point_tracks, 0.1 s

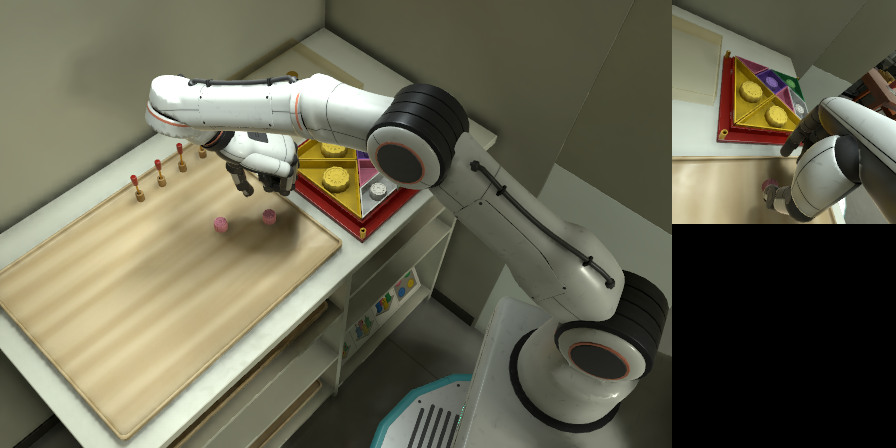R -133 -76 1220, -4 57 82, 96 -20 19, 30, tips 21 30 176, 21 102 178, 9 62 105, -14 57 94, -30 55 85. Base. Camera 1044, 4 -58 -81
0: (262.9, 141.2, 1.122)
1: (253.0, 185.9, 1.216)
2: (278.7, 181.1, 1.225)
3: (0.021, 0.030, 0.176)
4: (0.021, 0.102, 0.178)
5: (0.009, 0.062, 0.105)
6: (-0.014, 0.057, 0.094)
7: (-0.030, 0.055, 0.085)
base: (0.000, 0.000, 0.000)

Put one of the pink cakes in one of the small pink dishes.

0: (251.1, 144.4, 1.115)
1: (242.6, 190.7, 1.206)
2: (267.4, 182.8, 1.220)
5: (0.009, 0.062, 0.106)
